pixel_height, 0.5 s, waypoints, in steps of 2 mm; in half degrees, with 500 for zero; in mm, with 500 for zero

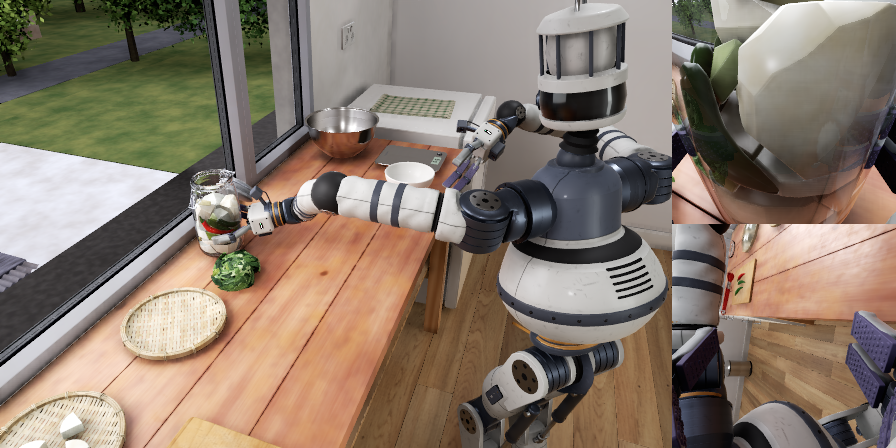R 268 538 1109, -68 42 -60, 6 85 53, 100. L -318 689 1139, -98 18 -7, -7 0 100, 117. Camera 1572, -1 52 86, 100 2 0

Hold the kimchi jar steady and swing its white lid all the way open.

R453174517 L222229437499500500502
